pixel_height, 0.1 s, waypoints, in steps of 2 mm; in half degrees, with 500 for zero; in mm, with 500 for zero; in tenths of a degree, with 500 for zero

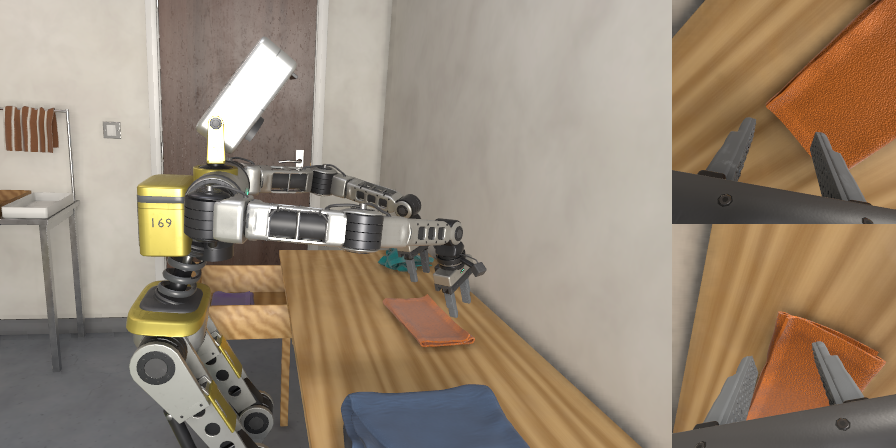R 336 488 1182, 29 94 16, -63 32 -71, 54. L 273 490 1418, 26 96 6, -65 23 -72, 54. Base. Camera 1363, 1 24 97, 100 -5 0

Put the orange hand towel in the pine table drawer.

R458304438498490500500 L418272437496491500500 B500500500
